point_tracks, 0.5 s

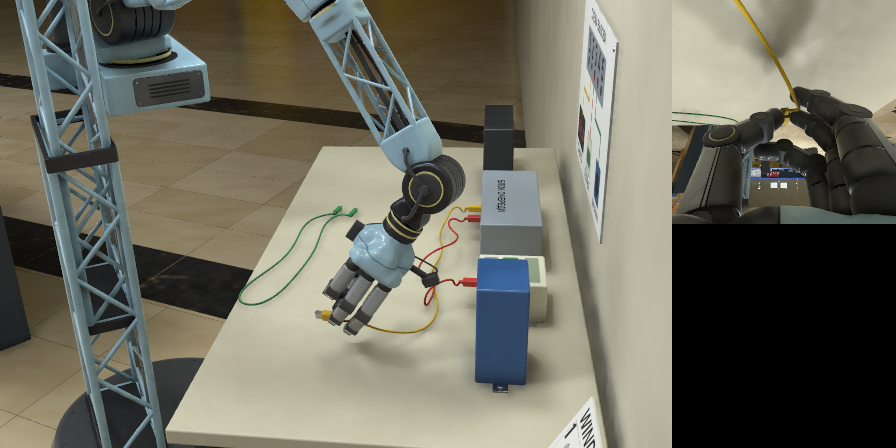R 7 143 1428, -52 74 44, -21 38 -90, 5, tips 0 -11 174, 30 16 179, 0 17 179, -30 -24 147. Base. Camera 1579, -5 -91 -41
0: (378.0, 256.6, 1.376)
1: (341.0, 304.5, 1.439)
2: (337.8, 311.7, 1.417)
3: (0.000, -0.011, 0.174)
4: (0.030, 0.016, 0.179)
5: (0.000, 0.017, 0.179)
6: (-0.030, -0.024, 0.147)
base: (0.000, 0.000, 0.000)

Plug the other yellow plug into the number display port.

0: (378.0, 256.5, 1.376)
1: (340.6, 305.3, 1.437)
2: (338.1, 310.9, 1.419)
3: (0.000, 0.009, 0.162)
4: (0.030, 0.015, 0.179)
5: (0.000, -0.009, 0.167)
6: (-0.030, -0.027, 0.136)
